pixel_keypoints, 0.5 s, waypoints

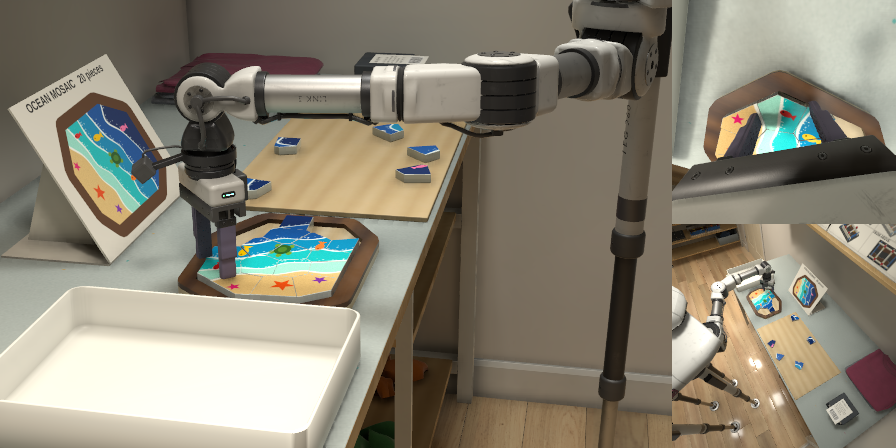R -158 45 1471, 2 93 37, -48 -32 82, 68. Base. Camera 626, -2 -93 -37

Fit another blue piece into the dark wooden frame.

R384382511404530507376493514 B500500500
